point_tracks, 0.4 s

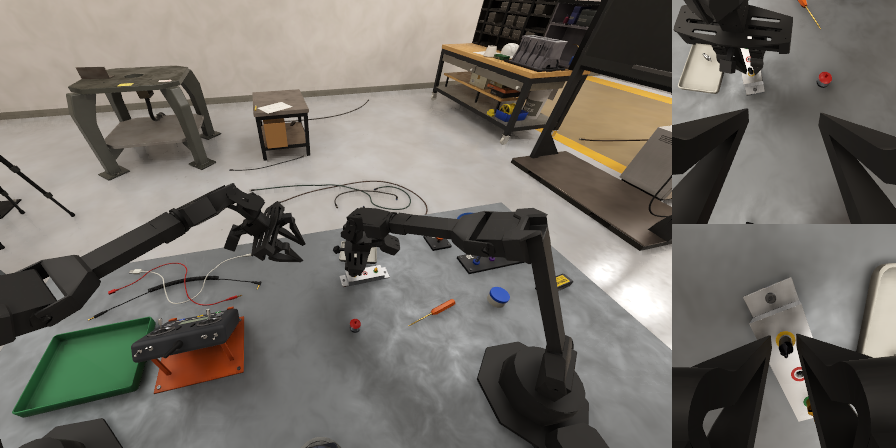R 54 140 807, 1 75 66, 7 -66 75, 18. L -88 63 649, 61 59 52, -1 67 -74, 50. Camera 676, 0 -75 -66
0: (355.1, 241.8, 0.727)
1: (353.4, 275.8, 0.793)
2: (353.7, 265.6, 0.821)
10: (259.0, 219.4, 0.586)
11: (295.8, 261.3, 0.623)
12: (299.3, 239.1, 0.675)

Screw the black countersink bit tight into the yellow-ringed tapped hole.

0: (355.3, 241.2, 0.729)
1: (358.4, 273.7, 0.798)
2: (349.1, 266.4, 0.819)
10: (259.0, 219.4, 0.586)
11: (295.8, 261.4, 0.623)
12: (299.3, 239.2, 0.675)
